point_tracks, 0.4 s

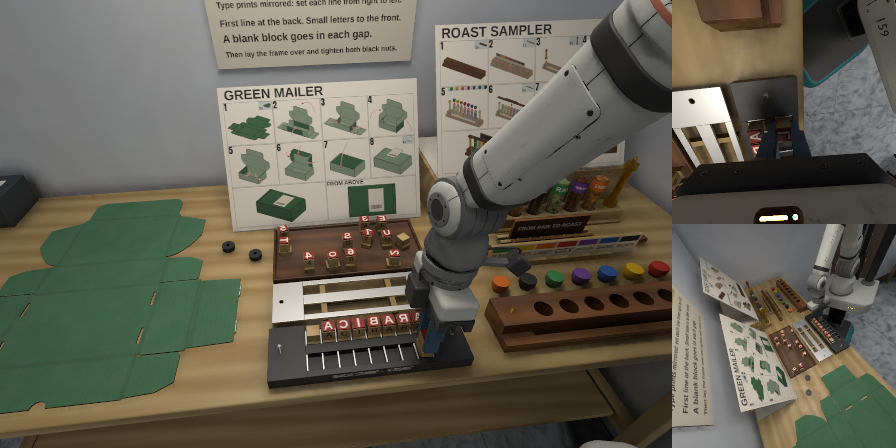R 135 167 537, -6 84 54, 11 54 -83, 18. Base. Camera 521, -1 -77 -63
0: (444.9, 274.1, 0.472)
1: (422.9, 326.4, 0.553)
2: (431.2, 347.0, 0.521)
base: (0.000, 0.000, 0.000)

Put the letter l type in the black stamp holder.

0: (439.5, 286.6, 0.466)
1: (423.0, 335.5, 0.548)
2: (427.1, 347.3, 0.533)
